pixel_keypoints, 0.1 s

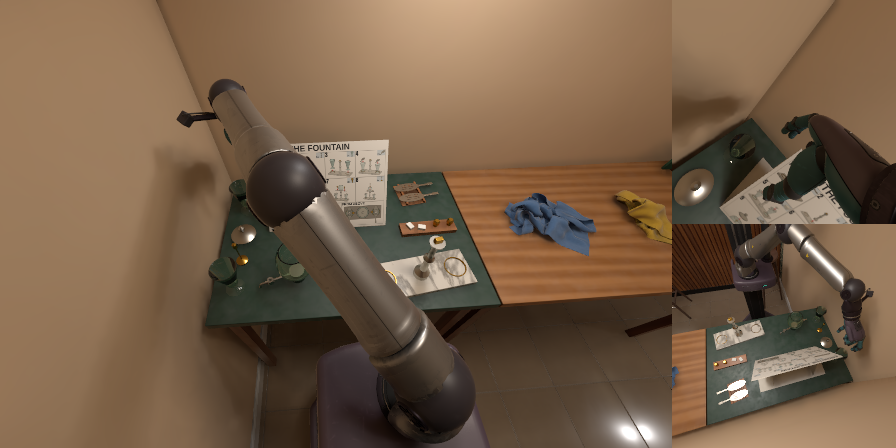R -279 -213 790, 0 61 79, -37 -73 57, 86, tips 15 -3 124, 24 97 125, 7 97 125, -10 40 65, -21 39 59. Base. Camera 795, 0 -61 -79

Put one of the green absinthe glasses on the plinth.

R386354570404421564393390560i500500500m500500500r500500500l500500500 B500500500
